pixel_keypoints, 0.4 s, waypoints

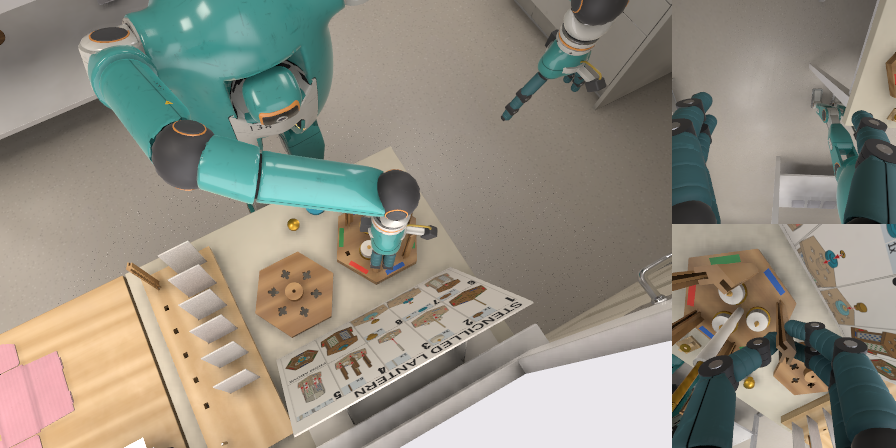R 86 52 930, 0 41 91, -9 91 -41, 1, tips 0 -10 145, 12 9 146, -12 9 146. L 385 -238 916, 3 36 93, -88 45 -14, 126, tips 0 75 145, 12 -74 147, -12 -74 147. Base. Camera 1885, -3 -36 -93

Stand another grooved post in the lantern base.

R550502500544530501544549499t500498500i500502500m500502500 L729245500 B500500500
